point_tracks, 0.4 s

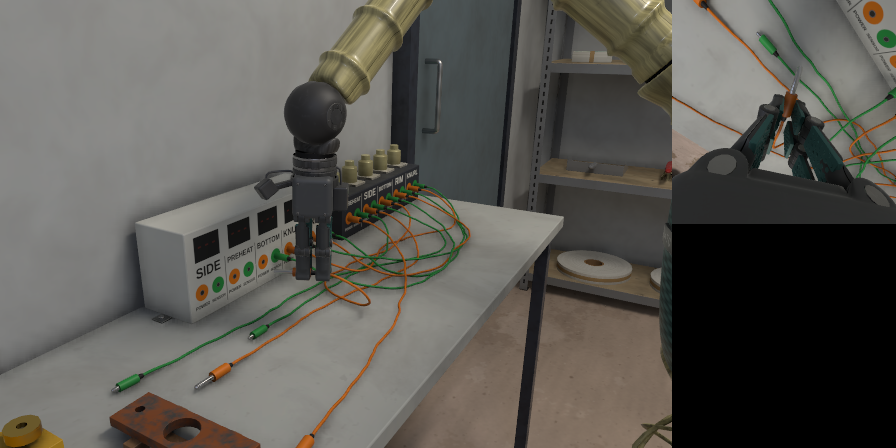R -34 64 875, -2 95 32, 7 -32 94, 12. Camera 433, -1 -95 -32
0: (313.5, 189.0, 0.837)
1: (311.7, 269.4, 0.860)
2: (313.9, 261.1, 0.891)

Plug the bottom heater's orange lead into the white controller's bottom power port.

0: (312.7, 181.3, 0.902)
1: (309.2, 254.2, 0.934)
2: (315.6, 250.2, 0.950)
